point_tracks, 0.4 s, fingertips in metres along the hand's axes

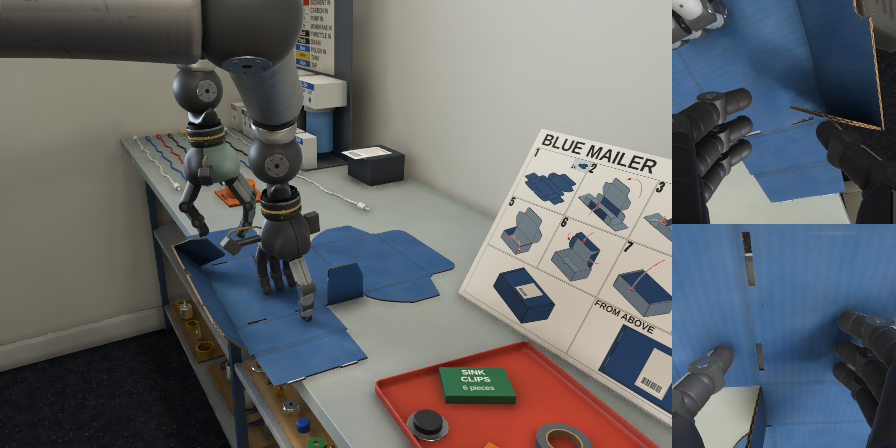R -71 115 877, 6 89 44, -50 -36 79, 80, tips 0 -50 145, 23 49 146, 0 47 146, -23 47 147. L -196 2 948, 9 92 39, -100 9 0, 50, tips 0 35 145, 23 -33 147, 0 -33 147, -23 -33 147. Base. Camera 1265, 0 -92 -39
0: (282.9, 227.9, 0.824)
1: (304.8, 309.5, 0.837)
2: (277.8, 280.9, 0.916)
3 thumb: (0.000, -0.050, 0.145)
4 index: (0.023, 0.049, 0.146)
5 middle: (0.000, 0.047, 0.146)
6 ring: (-0.023, 0.047, 0.147)
10: (209.8, 157.7, 0.901)
11: (201.9, 226.2, 0.948)
12: (241.9, 222.5, 0.947)
13 thumb: (0.000, 0.035, 0.145)
14 index: (0.023, -0.033, 0.147)
15 middle: (0.000, -0.033, 0.147)
16 ring: (-0.023, -0.033, 0.147)
base: (0.000, 0.000, 0.000)

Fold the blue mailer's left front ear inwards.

0: (281.1, 234.9, 0.825)
1: (304.5, 316.1, 0.836)
2: (277.6, 288.9, 0.915)
3 thumb: (0.000, -0.048, 0.145)
4 index: (0.023, 0.037, 0.148)
5 middle: (0.000, 0.048, 0.146)
6 ring: (-0.023, 0.048, 0.147)
10: (206.5, 147.2, 0.900)
11: (200.1, 216.5, 0.948)
12: (240.0, 212.1, 0.947)
14 index: (0.023, -0.032, 0.147)
